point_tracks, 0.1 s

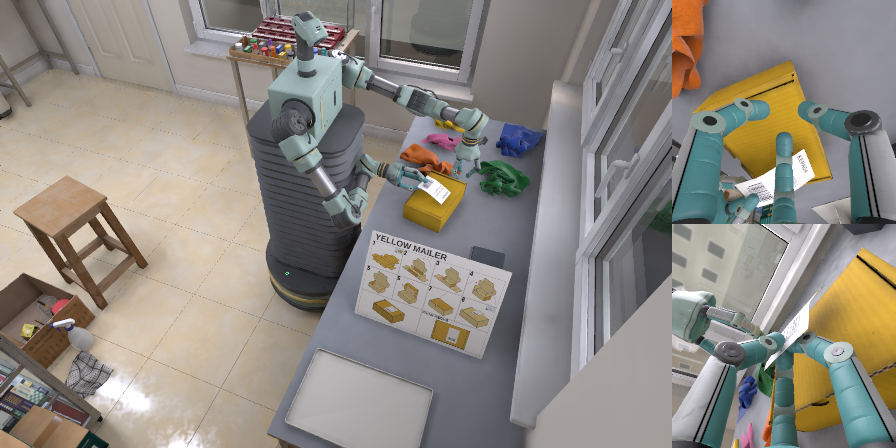R 341 -162 1683, 92 30 -23, -2 64 77, 0, tips 0 -7 147, 6 5 145, -7 5 146. L 492 -200 1698, 3 67 74, 89 32 -32, 32, tips 0 24 146, 21 -12 146, -21 -12 147. Base. Camera 2036, -3 -67 -75
0: (393.4, 172.5, 1.711)
1: (423.5, 179.2, 1.676)
2: (422.6, 182.9, 1.691)
3: (0.000, -0.007, 0.147)
4: (0.006, 0.005, 0.145)
5: (-0.007, 0.005, 0.146)
10: (467.0, 147.4, 1.608)
11: (467.5, 173.7, 1.689)
12: (454.4, 170.0, 1.706)
13: (0.000, 0.024, 0.146)
14: (0.021, -0.012, 0.146)
15: (-0.021, -0.012, 0.147)
base: (0.000, 0.000, 0.000)

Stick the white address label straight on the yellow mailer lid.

0: (394.7, 173.3, 1.709)
1: (424.4, 182.4, 1.687)
2: (422.9, 185.8, 1.703)
3: (0.000, 0.000, 0.143)
4: (0.001, 0.002, 0.142)
5: (-0.002, 0.000, 0.143)
10: (456.4, 153.4, 1.599)
11: (458.4, 180.2, 1.676)
12: (445.5, 176.4, 1.696)
15: (-0.021, -0.012, 0.146)
